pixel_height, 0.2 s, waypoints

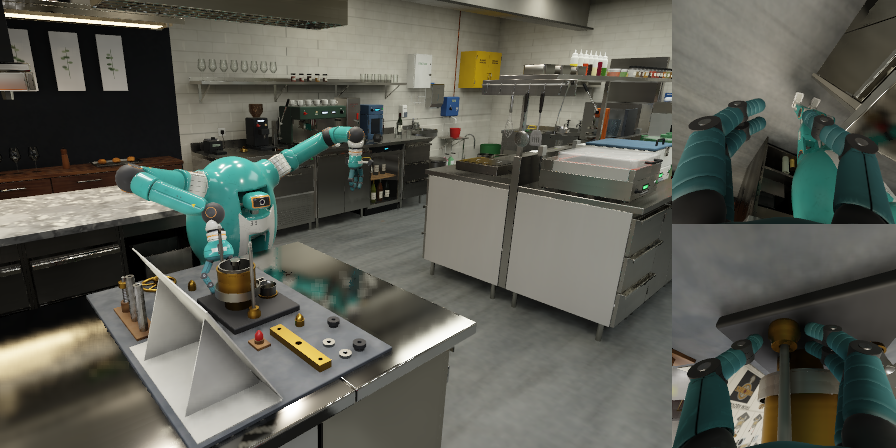R -350 601 1266, 17 90 -39, 90 2 44, 47, tips 0 -32 146, 12 32 147, -12 32 147. L 87 440 1985, 0 100 1, -40 0 -92, 40, tips 0 29 145, 12 -28 146, -12 -28 146. Base. Camera 658, 0 30 95, 100 0 0

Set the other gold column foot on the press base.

R223282067501500501491t500506500i500495500m500495500 L354186217501501499499t500500500i500500500m500500500 B500500500
